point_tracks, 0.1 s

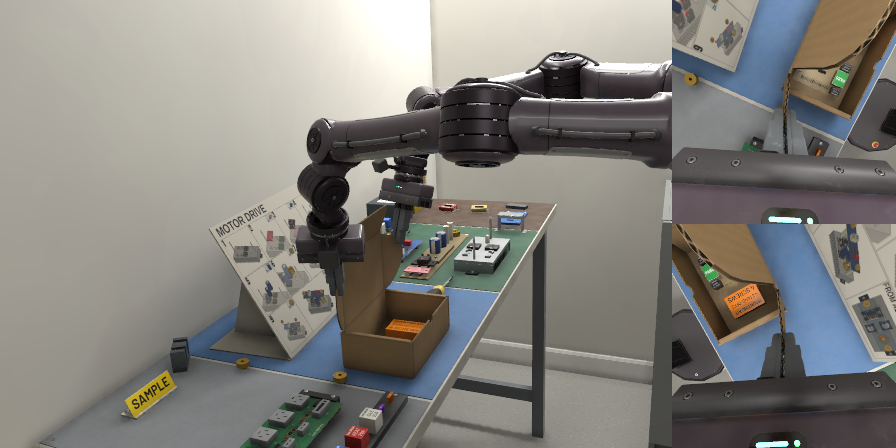R 132 29 1413, -17 98 7, -66 -17 73, 2. L 2 112 1170, 10 82 57, 99 -3 -14, 2. Base. Camera 616, -8 -96 -28
0: (407.3, 181.0, 1.404)
1: (401.0, 237.6, 1.405)
2: (393.4, 235.7, 1.421)
10: (328.4, 231.3, 1.101)
11: (342.0, 286.2, 1.168)
12: (329.8, 286.5, 1.171)
base: (0.000, 0.000, 0.000)

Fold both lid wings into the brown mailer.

0: (411.2, 182.3, 1.394)
1: (402.1, 238.8, 1.398)
2: (396.2, 236.8, 1.415)
10: (335.8, 231.6, 1.100)
11: (345.6, 286.1, 1.170)
12: (334.3, 287.0, 1.169)
